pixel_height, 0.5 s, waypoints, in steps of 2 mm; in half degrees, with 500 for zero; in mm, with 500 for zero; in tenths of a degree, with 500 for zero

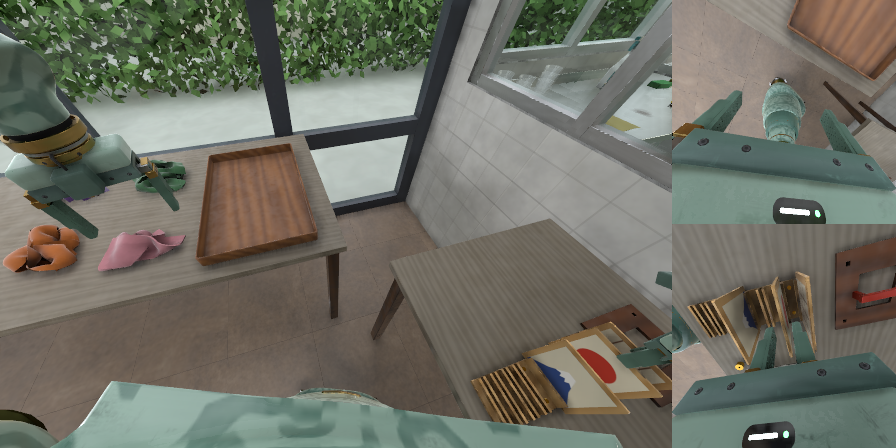R 535 458 74, 1 100 0, 96 -1 28, 24. L -338 277 250, 0 100 0, 87 0 50, 110. Base. Camera 1414, 0 77 64, 100 0 0

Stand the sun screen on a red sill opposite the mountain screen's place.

R620359464500499500500 L132215568 B500500500
